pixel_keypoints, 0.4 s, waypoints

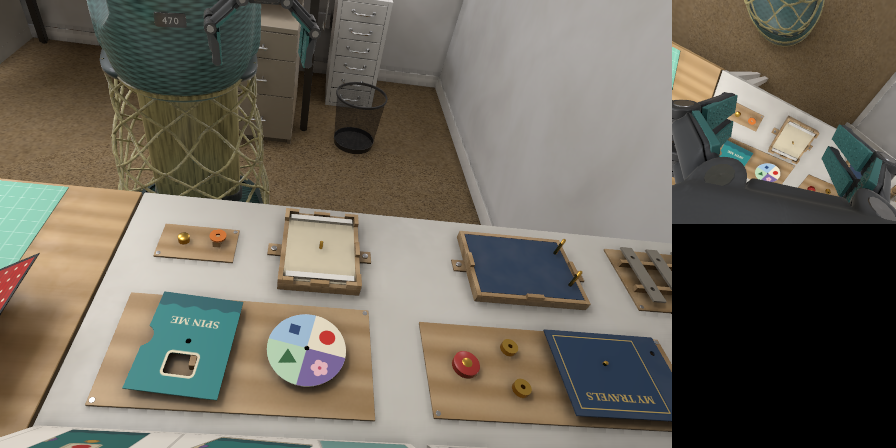R -107 -239 636, -13 71 70, 97 -5 24, 112. Camera 540, 13 -71 -69

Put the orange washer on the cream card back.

R400218494371341507434345483
